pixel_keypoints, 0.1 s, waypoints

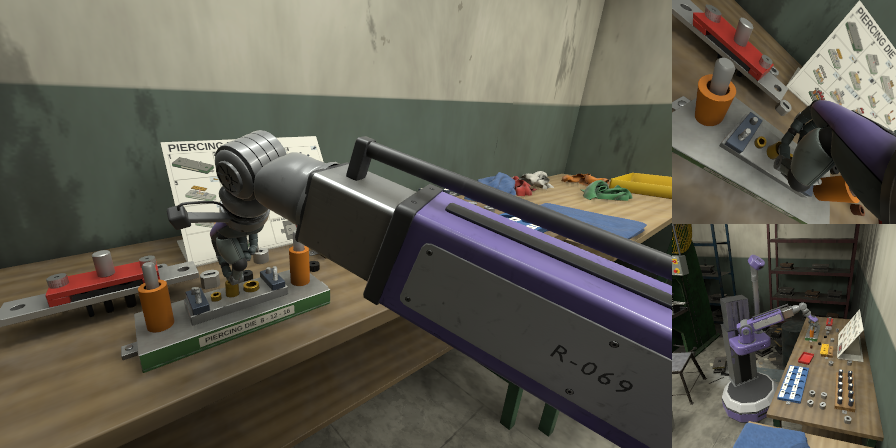R -170 94 512, 1 95 32, -55 -27 79, 0, tips 17 40 104, 20 52 102, 7 34 79, -8 30 71, -17 31 64. Base. Camera 323, 0 -95 -33

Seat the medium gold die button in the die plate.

R389487509400596504395586511t500501499i500500499m500500501r500500498l501500501 B500500500
